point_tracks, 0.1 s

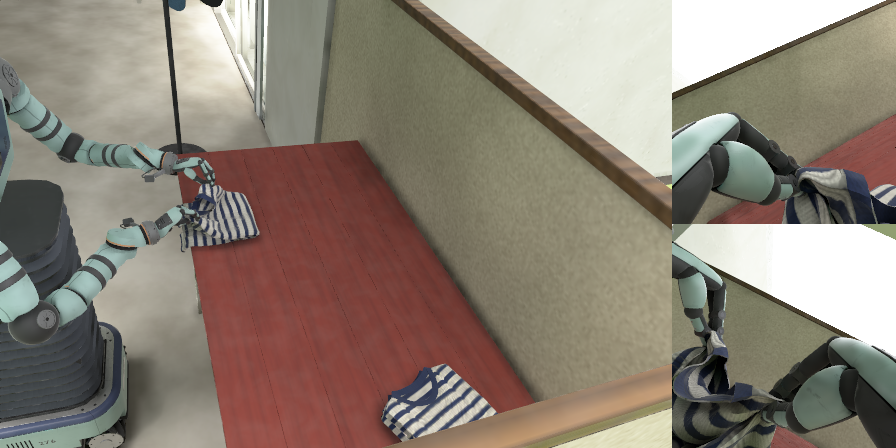R -391 -18 1389, 52 4 85, 64 -68 -36, 0, tips 12 30 105, 16 42 105, 4 42 106. L -363 -118 1468, 64 71 30, -77 59 23, 0, tips 12 -32 105, 19 -42 105, 4 -37 104. Base. Camera 1818, 11 -76 -64
0: (156.9, 214.0, 1.287)
1: (190.9, 219.1, 1.393)
2: (194.8, 214.1, 1.386)
3: (0.012, 0.030, 0.105)
4: (0.016, 0.042, 0.105)
5: (0.004, 0.042, 0.106)
10: (179.9, 151.3, 1.432)
11: (207.5, 184.6, 1.470)
12: (212.4, 180.4, 1.466)
13: (0.012, -0.032, 0.105)
14: (0.019, -0.042, 0.105)
15: (0.004, -0.037, 0.104)
base: (0.000, 0.000, 0.000)

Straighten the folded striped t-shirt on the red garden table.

0: (156.9, 213.9, 1.288)
1: (190.9, 219.0, 1.393)
2: (194.8, 214.1, 1.386)
3: (0.014, 0.045, 0.100)
4: (0.016, 0.033, 0.101)
5: (0.004, 0.036, 0.103)
10: (175.3, 156.2, 1.439)
11: (204.6, 187.9, 1.476)
12: (209.1, 183.5, 1.470)
13: (0.014, -0.048, 0.100)
14: (0.017, -0.034, 0.102)
15: (0.004, -0.035, 0.103)
